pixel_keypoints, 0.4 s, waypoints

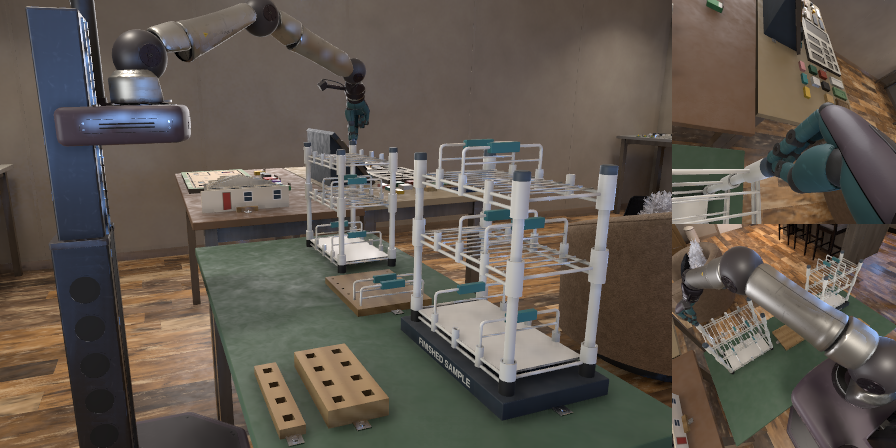R 58 -294 1740, 3 97 25, 12 -25 96, 0, tips 15 43 124, 25 51 126, 6 50 125, -10 40 63, -21 38 54. Base. Camera 481, -1 -97 -23

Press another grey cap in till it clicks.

R515318501515373500515372500t500499500i498494498m500497499r500501501l500500500 B500500500
